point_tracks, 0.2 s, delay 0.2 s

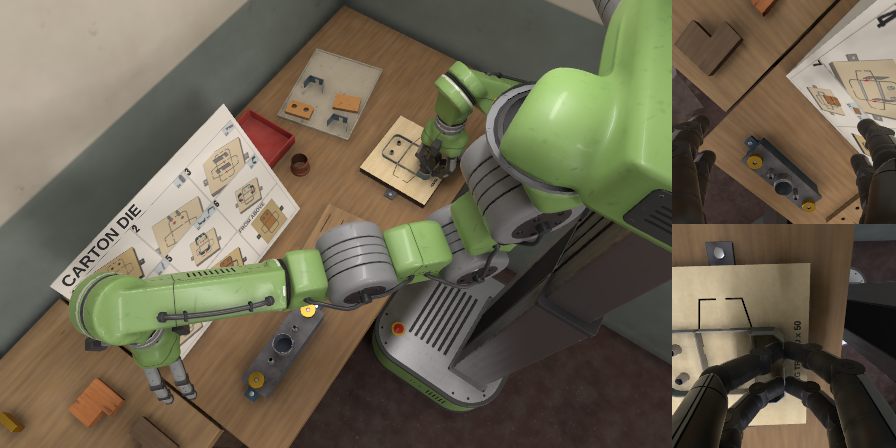R 227 -132 1100, 1 44 90, 82 51 -27, 0, tips 18 -5 146, 18 5 146, -18 5 145, -18 -5 145. L -262 207 804, 0 43 90, -18 -89 42, 126, tips 18 74 147, 18 -74 147, -18 -74 147, -18 74 147. Base. Camera 979, 0 -43 -90
0: (445.5, 132.2, 0.993)
1: (431.7, 162.6, 1.103)
2: (439.4, 166.8, 1.098)
3: (0.018, -0.005, 0.146)
4: (0.018, 0.005, 0.146)
5: (-0.018, 0.005, 0.145)
6: (-0.018, -0.005, 0.145)
10: (151.3, 331.8, 0.696)
11: (174.6, 306.0, 0.835)
12: (178.3, 394.4, 0.773)
13: (0.018, 0.074, 0.147)
14: (0.018, -0.074, 0.147)
15: (-0.018, -0.074, 0.147)
16: (-0.018, 0.074, 0.147)
base: (0.000, 0.000, 0.000)

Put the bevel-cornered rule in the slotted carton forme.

0: (446.0, 134.1, 0.996)
1: (431.3, 163.6, 1.107)
2: (439.0, 167.9, 1.102)
3: (0.018, 0.018, 0.131)
4: (0.018, -0.027, 0.124)
5: (-0.018, -0.027, 0.124)
6: (-0.018, 0.026, 0.123)
10: (151.3, 331.9, 0.696)
11: (174.6, 306.1, 0.836)
12: (178.3, 394.4, 0.773)
